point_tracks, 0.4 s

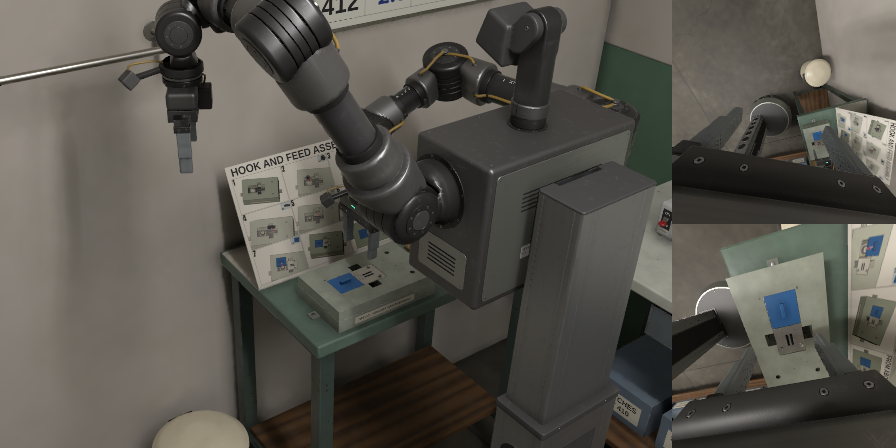R 55 46 1904, -3 85 52, -57 -44 70, 80. L -247 -125 1405, -1 86 51, -9 -51 85, 110. Base. Camera 1169, 2 -86 -52
0: (361.4, 197.3, 1.842)
1: (372.4, 253.7, 1.869)
2: (346.5, 233.5, 1.939)
10: (181.7, 80.7, 1.344)
11: (189.6, 132.2, 1.461)
12: (185.1, 166.1, 1.350)
base: (0.000, 0.000, 0.000)

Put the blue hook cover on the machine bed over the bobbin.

0: (368.9, 187.8, 1.838)
1: (380.1, 244.4, 1.865)
2: (353.9, 224.7, 1.935)
10: (181.7, 80.6, 1.344)
11: (189.6, 132.1, 1.461)
12: (185.0, 166.0, 1.350)
